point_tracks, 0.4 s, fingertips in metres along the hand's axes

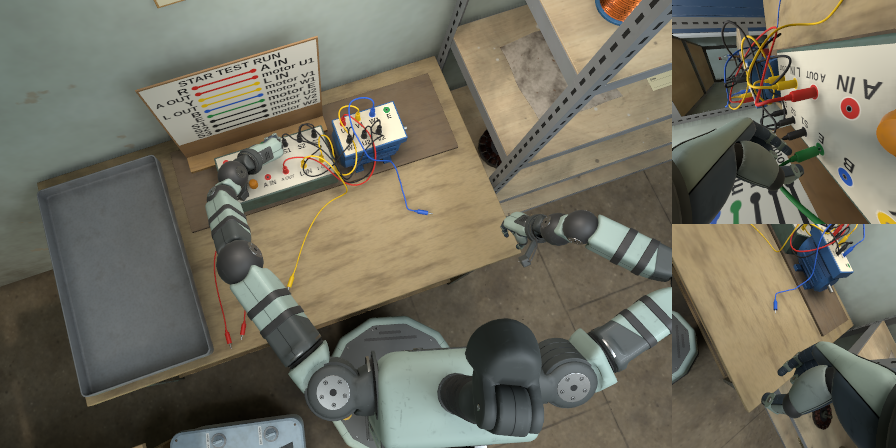R 443 40 1324, 18 49 85, -55 -67 50, 17, tips 13 18 105, 13 60 106, 5 36 62, -8 34 55. L -178 -215 1403, -18 -50 85, -97 25 -5, 8, tips 13 -24 104, 13 -54 105, 6 -37 62, -9 -33 55. Base. Camera 2268, 0 -24 -97
0: (517.0, 214.7, 1.222)
1: (517.0, 243.9, 1.315)
2: (506.4, 233.8, 1.333)
3 thumb: (0.013, 0.018, 0.105)
4 index: (0.013, 0.060, 0.106)
5 middle: (0.005, 0.036, 0.062)
6 ring: (-0.008, 0.034, 0.055)
10: (271.5, 160.1, 1.301)
11: (262.9, 143.4, 1.402)
12: (273.4, 140.8, 1.404)
13 thumb: (0.013, -0.024, 0.104)
14 index: (0.013, -0.054, 0.105)
15 middle: (0.006, -0.037, 0.062)
16 ring: (-0.009, -0.033, 0.055)
base: (0.000, 0.000, 0.000)

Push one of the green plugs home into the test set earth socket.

0: (517.1, 214.7, 1.222)
1: (517.0, 244.0, 1.314)
2: (506.4, 233.8, 1.333)
3 thumb: (0.013, 0.019, 0.105)
5 middle: (0.004, 0.036, 0.063)
6 ring: (-0.008, 0.033, 0.056)
10: (271.3, 160.7, 1.301)
11: (264.0, 143.6, 1.402)
12: (272.0, 141.6, 1.403)
13 thumb: (0.012, -0.029, 0.104)
14 index: (0.013, -0.049, 0.105)
